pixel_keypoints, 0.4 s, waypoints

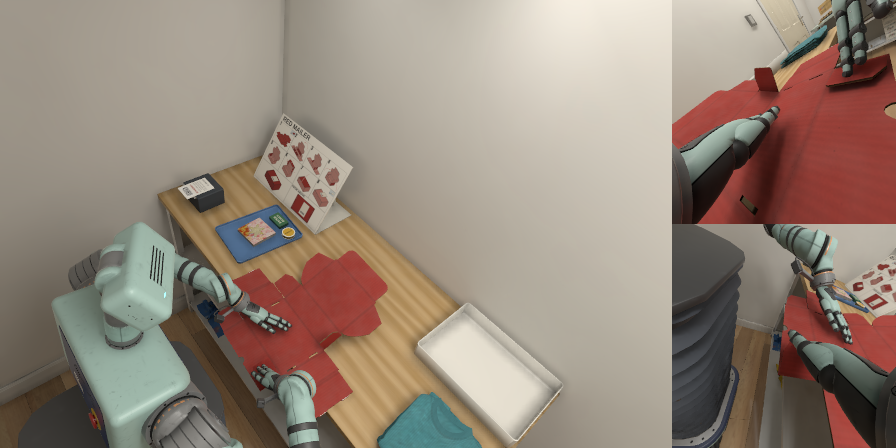R -198 476 1200, -38 78 49, -28 -61 75, 23, tips 47 87 62, 22 119 84, 5 128 87. L -234 340 1378, 5 82 57, -100 2 7, 25, tips 46 -87 63, 22 -121 82, 4 -129 85. Base. Camera 2012, 11 -70 -70

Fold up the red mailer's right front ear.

R441718494430770494428745499t500500500i500502498m498502494 L421620504421660503430660504t499500500i500500500m497519516 B500500500
